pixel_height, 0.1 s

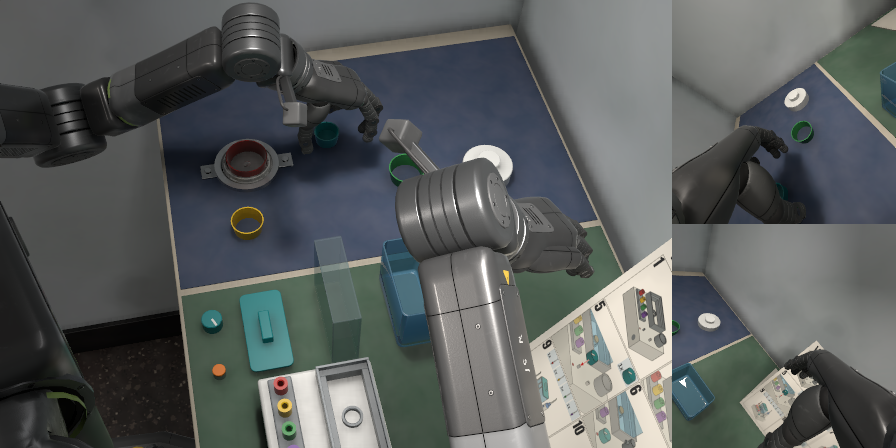R 178 726 442, 0 100 0, 86 0 51, 96, tips 15 -12 123, 21 106 124, 4 106 125, -13 107 122, -28 104 102. L 15 917 771, 0 100 0, -94 0 -35, 69, tips 15 -5 125, 24 -89 126, 6 -89 125, -10 -40 65, -22 -41 57. Base. Camera 995, 1 82 57, 100 -2 0

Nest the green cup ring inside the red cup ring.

R507272268 L377140075501500500501t500501500i500500500m500500500r500500500l500500500 B500500500
